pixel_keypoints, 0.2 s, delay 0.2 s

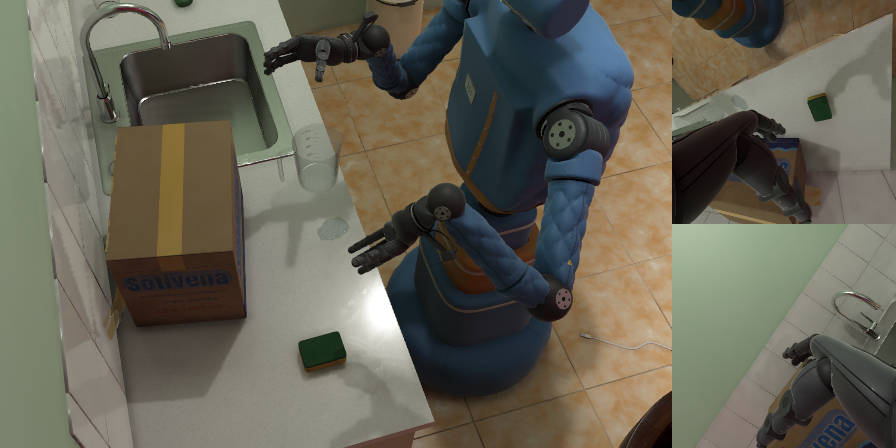R -88 -330 1655, -42 68 -60, -90 -37 21, 96, tips 17 -13 122, 29 106 124, 6 107 125, -18 107 121. L 46 77 1539, -88 47 2, -8 -9 -99, 96, tips 17 13 122, 29 -106 123, 6 -107 125, -18 -107 121. Camera 1601, 0 -56 -83

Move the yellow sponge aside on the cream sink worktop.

R482220500482279500433252500 L570531512520593521520569519
